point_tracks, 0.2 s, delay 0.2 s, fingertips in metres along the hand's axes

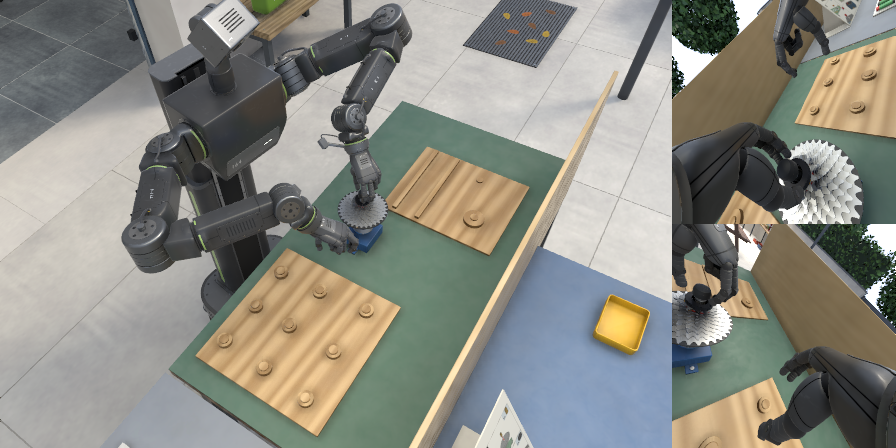R -2 55 1299, 4 62 78, 100 0 -5, 60, tips 12 3 105, 20 76 105, 5 76 105, -8 34 55, -18 33 50. L 68 -82 1433, 4 62 79, -43 -70 57, 35, tips 13 -15 104, 20 -63 105, 5 -63 105, -8 -34 56, -17 -33 50. Base. Camera 1259, -4 -62 -78
0: (331.9, 214.1, 1.206)
1: (317.4, 245.9, 1.301)
2: (350.8, 246.1, 1.297)
3 thumb: (0.012, 0.003, 0.105)
4 index: (0.020, 0.076, 0.105)
5 middle: (0.005, 0.076, 0.105)
6 ring: (-0.008, 0.034, 0.055)
7 little: (-0.018, 0.033, 0.050)
10: (360.9, 159.4, 1.338)
11: (356.3, 184.8, 1.448)
12: (365.7, 198.7, 1.417)
13 thumb: (0.013, -0.015, 0.104)
14 index: (0.020, -0.063, 0.105)
15 middle: (0.005, -0.063, 0.105)
16 ring: (-0.008, -0.034, 0.056)
17 little: (-0.017, -0.033, 0.050)
base: (0.000, 0.000, 0.000)

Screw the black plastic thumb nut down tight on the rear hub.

0: (331.7, 214.3, 1.205)
1: (317.4, 246.2, 1.301)
2: (350.6, 246.3, 1.297)
3 thumb: (0.013, 0.004, 0.105)
7 little: (-0.018, 0.033, 0.049)
10: (360.0, 159.3, 1.336)
11: (350.9, 191.6, 1.432)
12: (371.6, 192.5, 1.426)
